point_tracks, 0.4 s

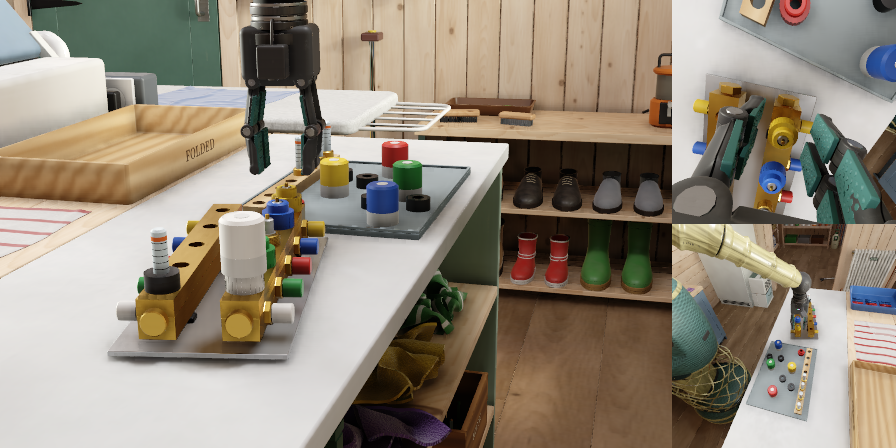R -59 -79 1108, 3 96 28, 98 2 -18, 46. Camera 350, -2 -96 -28
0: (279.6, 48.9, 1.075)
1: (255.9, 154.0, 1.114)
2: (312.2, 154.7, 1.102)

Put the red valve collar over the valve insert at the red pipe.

0: (282.6, 51.2, 1.161)
1: (260.0, 150.3, 1.192)
2: (313.1, 147.9, 1.197)
